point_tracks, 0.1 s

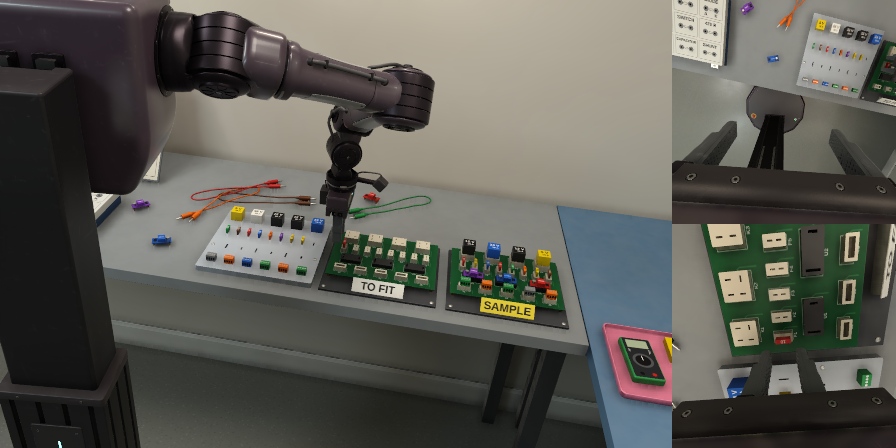R 5 20 1457, -6 85 52, -18 51 -84, 29. L -332 -266 1176, -6 85 52, 100 8 -1, 110. Base. Camera 824, 6 -85 -52
0: (340.5, 185.7, 1.394)
1: (339.2, 226.5, 1.478)
2: (335.5, 237.6, 1.436)
10: (149.5, 12.7, 1.114)
11: (190.2, 82.0, 1.176)
12: (120.3, 76.4, 1.177)
base: (0.000, 0.000, 0.000)

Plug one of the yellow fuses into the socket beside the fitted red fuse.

0: (323.5, 181.5, 1.400)
1: (323.2, 222.4, 1.483)
2: (319.0, 233.3, 1.442)
10: (149.2, 12.7, 1.114)
11: (190.0, 81.9, 1.176)
12: (120.1, 76.4, 1.178)
